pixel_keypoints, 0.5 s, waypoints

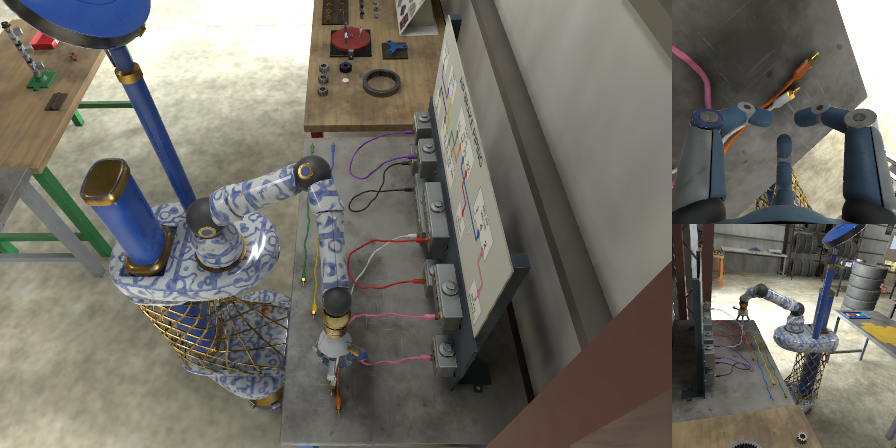R -7 401 1244, -4 84 54, -92 18 -34, 27, tips 0 -22 132, 19 10 132, -19 11 132. Base. Camera 1305, -3 -59 -81

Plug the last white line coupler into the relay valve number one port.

R498679514505721512487728510t500500500i500500500m500500500 B500500500
